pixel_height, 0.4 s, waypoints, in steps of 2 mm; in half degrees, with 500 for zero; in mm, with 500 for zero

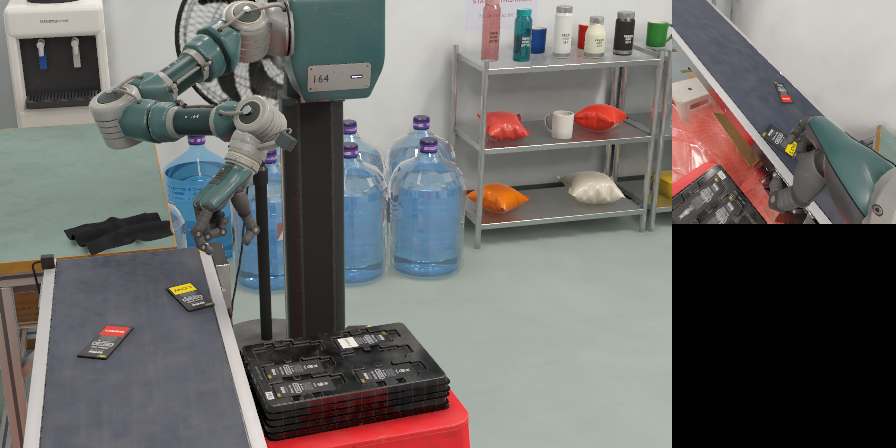R -185 613 1487, 11 98 -14, -79 0 -61, 37, tips 16 11 113, 15 82 114, 6 43 74, -10 40 66, -21 39 59. Camera 1435, 0 36 93, 100 1 0

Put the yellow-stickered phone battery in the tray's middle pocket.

R189264407500513500501t500500500i500500500m500500500r500500499l500500500
